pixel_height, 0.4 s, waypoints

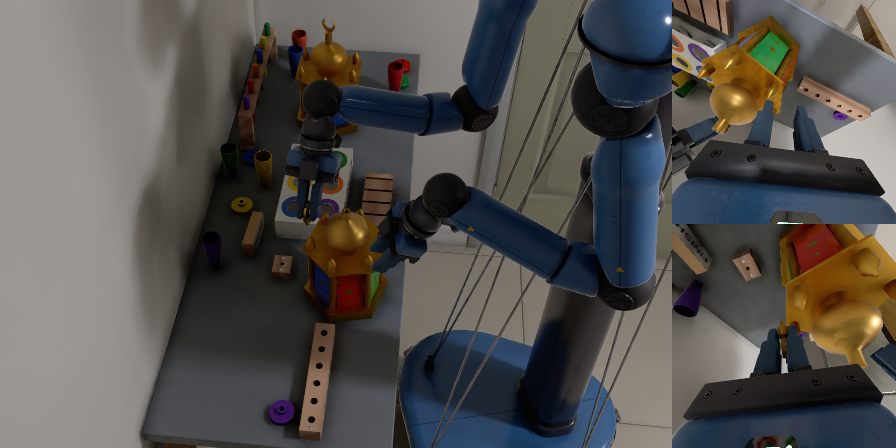R -58 1202 1146, -14 87 -47, 97 1 -25, 14. L 79 1190 1021, -44 88 16, 5 21 -98, 30. Base. Camera 1404, 0 73 68, 100 0 0

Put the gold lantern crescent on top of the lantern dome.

R333192278499512499486 L379256214 B500500500
